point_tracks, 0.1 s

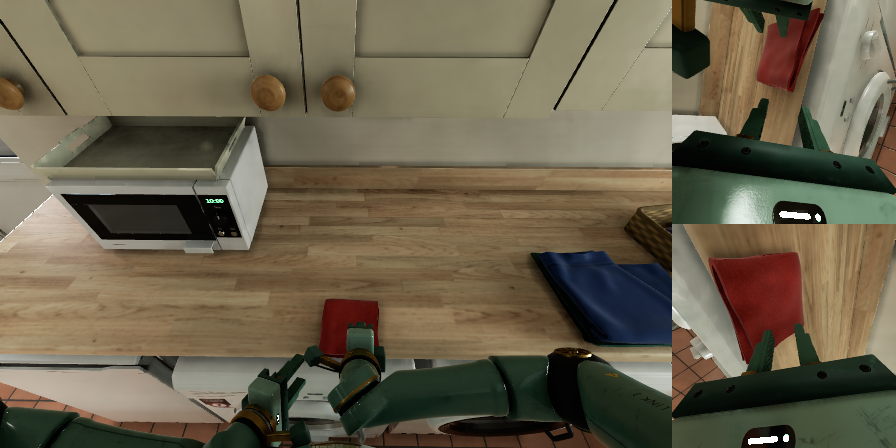R 53 242 609, 9 -4 99, 0 -100 -4, 29. L -75 296 557, 39 -17 91, 0 98 18, 43. Base. Head 0 46. Camera 1582, 0 -70 -72
0: (359.1, 364.2, 0.489)
1: (359.5, 345.3, 0.610)
2: (359.6, 323.2, 0.608)
10: (259.3, 419.8, 0.448)
11: (297.7, 385.1, 0.563)
12: (296.9, 357.2, 0.552)
base: (0.000, 0.000, 0.000)
head: (0.001, 0.799)

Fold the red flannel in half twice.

0: (361.7, 382.7, 0.480)
1: (363.9, 354.7, 0.602)
2: (364.3, 332.3, 0.595)
10: (259.3, 419.8, 0.448)
11: (297.7, 385.0, 0.563)
12: (296.9, 357.1, 0.551)
